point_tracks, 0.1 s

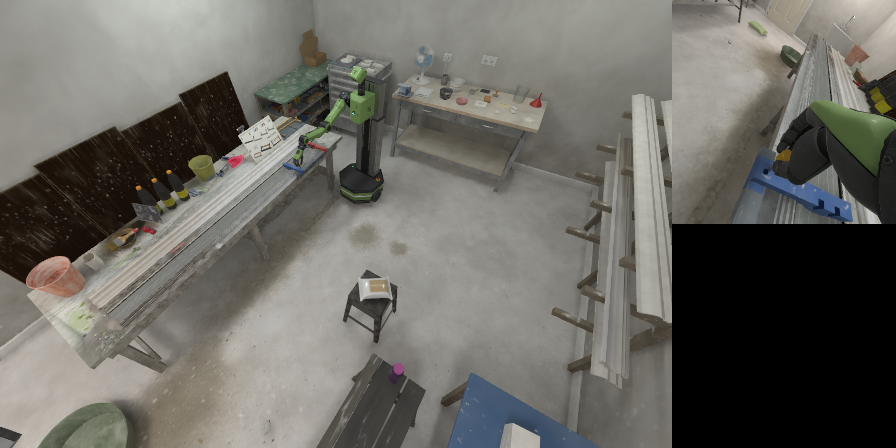R -322 -531 2508, 3 64 77, -59 63 -50, 12, tips 16 35 123, 20 61 124, 3 65 125, -12 60 122. Base. Camera 2388, -4 -64 -76
0: (297.3, 152.5, 2.416)
1: (300.3, 162.8, 2.516)
2: (297.9, 164.6, 2.500)
3: (0.016, 0.035, 0.123)
4: (0.020, 0.061, 0.124)
5: (0.003, 0.065, 0.125)
6: (-0.012, 0.060, 0.122)
base: (0.000, 0.000, 0.000)

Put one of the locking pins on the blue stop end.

0: (297.5, 153.3, 2.423)
1: (300.1, 163.9, 2.520)
2: (298.6, 165.0, 2.510)
3: (0.016, 0.045, 0.120)
4: (0.021, 0.056, 0.123)
5: (0.004, 0.059, 0.123)
6: (-0.012, 0.061, 0.122)
